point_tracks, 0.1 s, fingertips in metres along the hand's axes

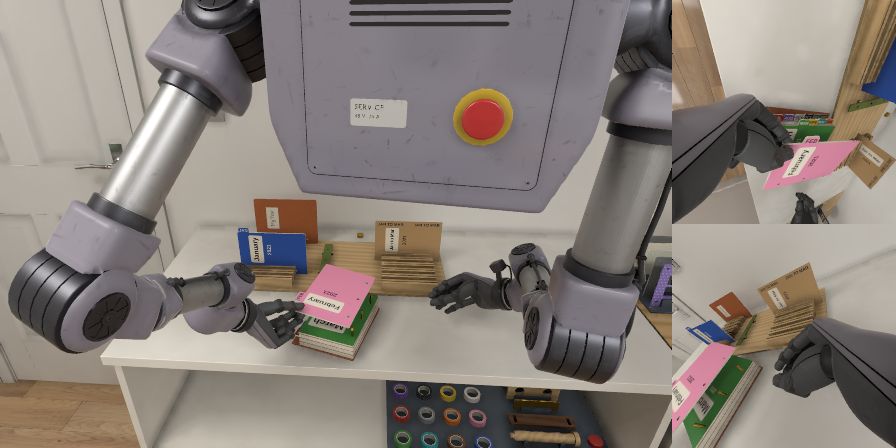R 221 166 992, -87 42 25, 12 -32 94, 4, tips 15 37 125, 21 57 125, 5 57 125, -12 57 122, -30 58 110. L -80 180 947, 82 -22 52, 13 -82 -55, 0, tips 15 -41 123, 21 -53 125, 5 -52 125, -12 -43 55, -28 -40 51. Base. Camera 690, -2 -89 -46
0: (486.8, 276.9, 0.962)
1: (435.3, 300.6, 0.981)
2: (434.3, 295.3, 1.004)
3 thumb: (0.015, 0.037, 0.125)
4 index: (0.021, 0.057, 0.125)
5 middle: (0.005, 0.057, 0.125)
6 ring: (-0.012, 0.057, 0.122)
7 little: (-0.030, 0.058, 0.110)
10: (244.5, 327.9, 0.885)
11: (297.7, 304.9, 0.942)
12: (297.0, 311.7, 0.953)
13 thumb: (0.015, -0.041, 0.123)
14 index: (0.021, -0.053, 0.125)
15 middle: (0.005, -0.052, 0.125)
16 ring: (-0.012, -0.043, 0.055)
17 little: (-0.028, -0.040, 0.051)
base: (0.000, 0.000, 0.000)

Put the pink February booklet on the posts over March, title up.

0: (486.8, 276.9, 0.962)
1: (435.4, 300.7, 0.981)
2: (434.3, 295.3, 1.004)
5 middle: (0.005, 0.056, 0.125)
7 little: (-0.031, 0.058, 0.110)
10: (247.2, 330.2, 0.888)
11: (300.4, 308.1, 0.945)
12: (299.6, 315.0, 0.955)
13 thumb: (0.020, -0.073, 0.106)
14 index: (0.020, -0.036, 0.116)
15 middle: (0.005, -0.038, 0.116)
16 ring: (-0.012, -0.042, 0.056)
17 little: (-0.027, -0.040, 0.051)
